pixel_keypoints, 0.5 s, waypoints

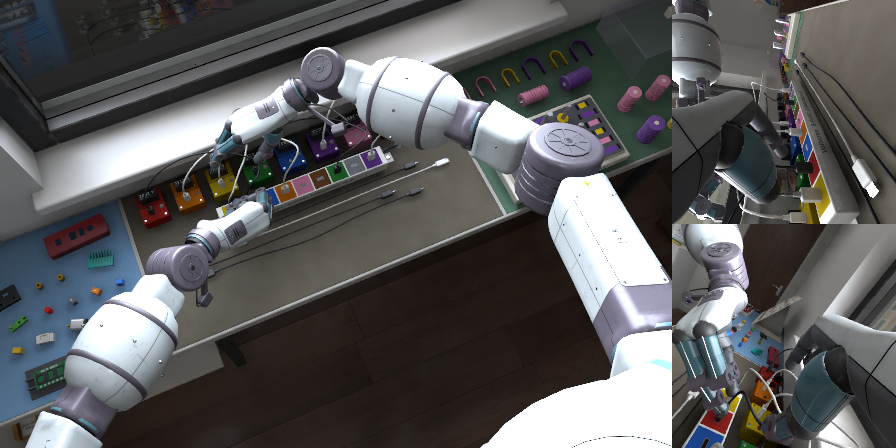R -194 -129 1295, -41 49 76, -83 15 -54, 48, tips 23 11 153, 21 106 155, 9 54 92. L -180 -46 1331, -9 -46 88, -93 35 9, 11, tips 22 -37 153, 23 -83 156, 8 -55 93. Base. Camera 1299, 0 -37 -93

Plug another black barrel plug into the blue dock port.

R403344475420388484384403495t499499500i500501500m499500501 L417582401403539407415529409t500499501i500505499m500500500 B500500500
